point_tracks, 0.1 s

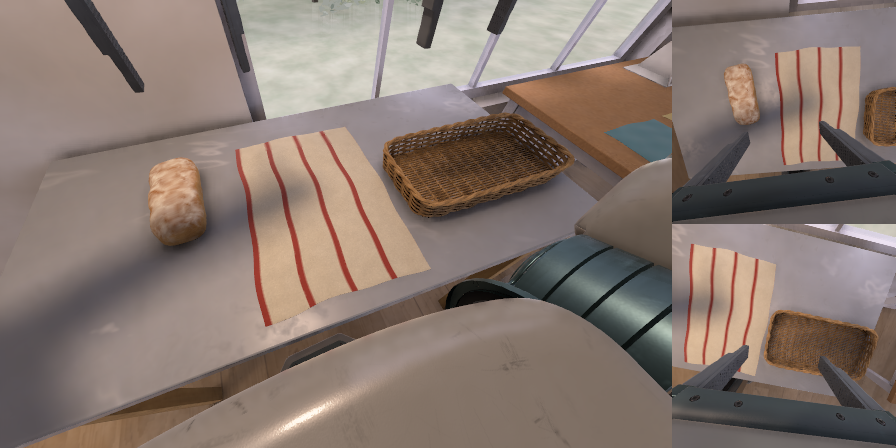R 196 -300 368, 0 56 83, 92 -33 22, 128. L -196 -210 323, 0 56 83, 92 -33 22, 128. Base. Camera 453, 1 -56 -83
0: (509.2, -102.9, 0.269)
1: (422.0, 36.0, 0.352)
2: (498.8, 21.7, 0.385)
10: (125.4, -72.3, 0.223)
11: (244.7, 58.4, 0.340)
12: (129.4, 78.9, 0.307)
base: (0.000, 0.000, 0.000)

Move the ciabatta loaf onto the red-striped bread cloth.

0: (514.8, -103.4, 0.267)
1: (425.6, 35.9, 0.350)
2: (502.2, 22.0, 0.384)
10: (129.2, -74.1, 0.221)
11: (247.6, 58.3, 0.338)
12: (131.7, 78.4, 0.304)
base: (-0.021, -0.030, -0.029)
